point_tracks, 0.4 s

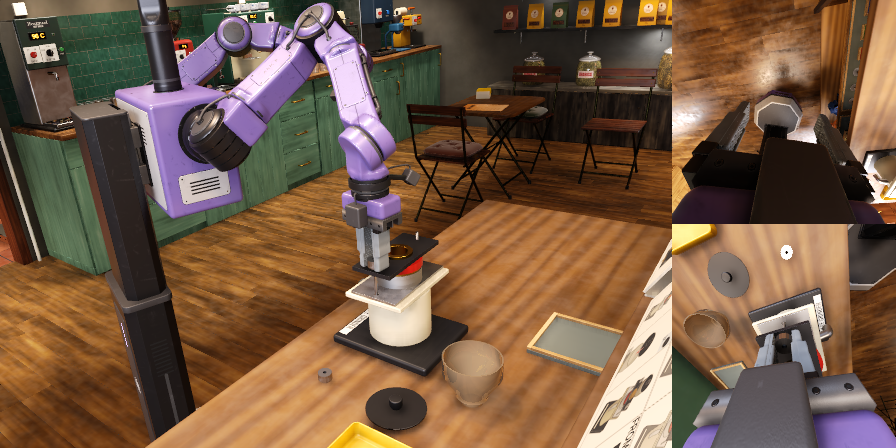R 67 63 971, 8 92 38, -68 -22 70, 23. L 75 -255 1613, 8 92 38, 52 28 -80, 94. Base. Camera 633, -8 -92 -38
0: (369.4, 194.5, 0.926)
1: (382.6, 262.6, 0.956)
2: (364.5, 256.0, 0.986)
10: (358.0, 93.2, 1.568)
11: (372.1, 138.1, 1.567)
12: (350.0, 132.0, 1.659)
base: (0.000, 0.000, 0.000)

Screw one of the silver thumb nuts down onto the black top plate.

0: (369.1, 194.7, 0.925)
1: (371.8, 262.0, 0.962)
2: (374.2, 256.9, 0.980)
10: (357.8, 93.1, 1.568)
11: (371.9, 138.1, 1.567)
12: (349.9, 132.0, 1.659)
